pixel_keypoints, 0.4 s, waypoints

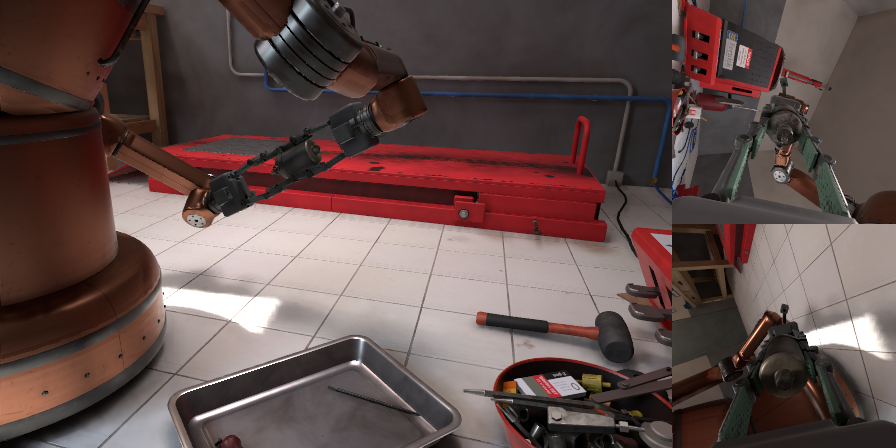R -83 -142 1029, -79 32 52, 43 90 9, 54. L -128 -123 1053, 81 -33 -49, -42 -90 -9, 54. Camera 535, 1 -95 -31

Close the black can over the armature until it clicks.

R507363494457378494470418494 L411440490442390489455429488
